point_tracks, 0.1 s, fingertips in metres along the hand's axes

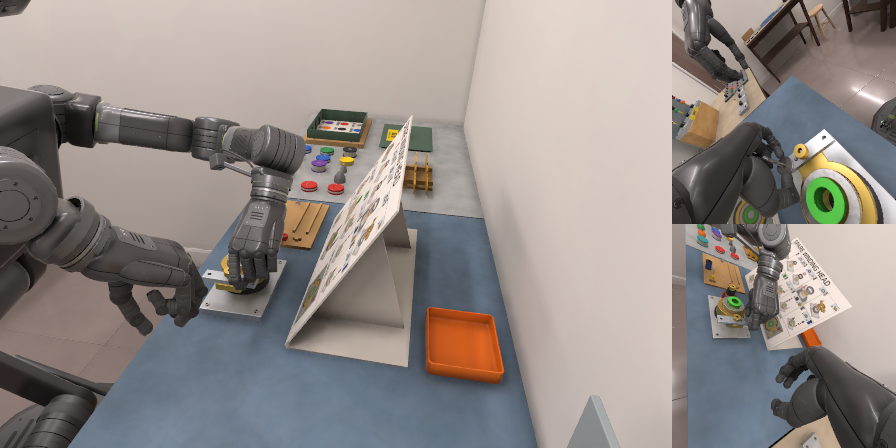R -204 109 539, -4 86 50, 82 -26 51, 22, tips 15 28 125, 24 65 125, 6 65 126, -10 40 66, -21 39 59. L -141 95 766, -3 87 49, 25 -47 84, 12, tips 18 -28 106, 18 -65 108, 6 -45 64, -10 -42 57, -22 -41 52. Base. Camera 533, 3 -87 -50
0: (143.1, 228.5, 0.479)
1: (142.1, 323.3, 0.529)
2: (178.5, 310.3, 0.550)
3 thumb: (0.015, 0.028, 0.125)
4 index: (0.024, 0.065, 0.125)
5 middle: (0.006, 0.065, 0.126)
6 ring: (-0.010, 0.040, 0.066)
7 little: (-0.021, 0.039, 0.059)
10: (245.1, 217.1, 0.707)
11: (254.0, 275.0, 0.780)
12: (246.1, 286.0, 0.753)
13 thumb: (0.018, -0.028, 0.106)
14 index: (0.018, -0.065, 0.108)
15 middle: (0.006, -0.045, 0.064)
16 ring: (-0.010, -0.042, 0.057)
17 little: (-0.022, -0.041, 0.052)
base: (0.000, 0.000, 0.000)

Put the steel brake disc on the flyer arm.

0: (143.3, 228.6, 0.479)
1: (142.3, 323.4, 0.529)
2: (178.6, 310.4, 0.550)
4 index: (0.023, 0.065, 0.126)
6 ring: (-0.010, 0.040, 0.065)
10: (245.1, 217.0, 0.707)
11: (253.7, 275.2, 0.779)
12: (246.4, 285.6, 0.754)
13 thumb: (0.018, -0.029, 0.106)
14 index: (0.018, -0.064, 0.108)
16 ring: (-0.011, -0.042, 0.057)
17 little: (-0.021, -0.041, 0.052)
